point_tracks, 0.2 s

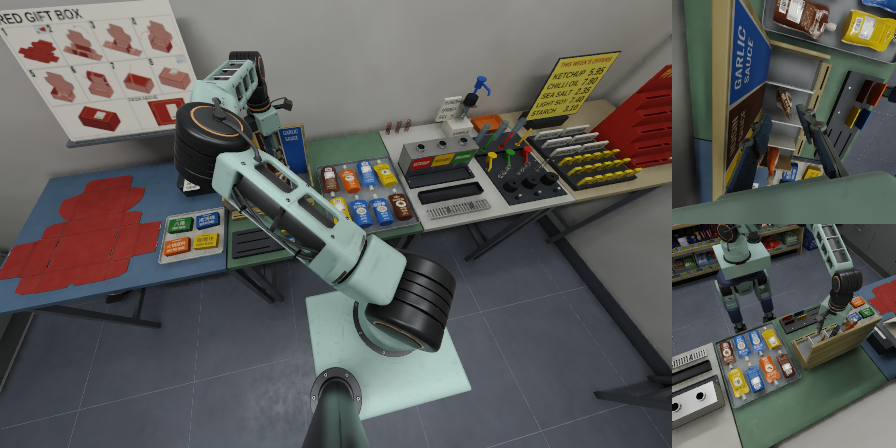R -215 -239 786, 0 50 87, 65 66 -38, 46. Base. Camera 758, 0 -50 -87
0: (264.6, 124.9, 0.683)
1: (268.8, 150.0, 0.799)
2: (278.9, 160.2, 0.774)
base: (0.000, 0.000, 0.000)

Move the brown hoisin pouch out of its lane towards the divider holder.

0: (264.8, 125.7, 0.685)
1: (269.0, 150.6, 0.801)
2: (279.0, 160.7, 0.776)
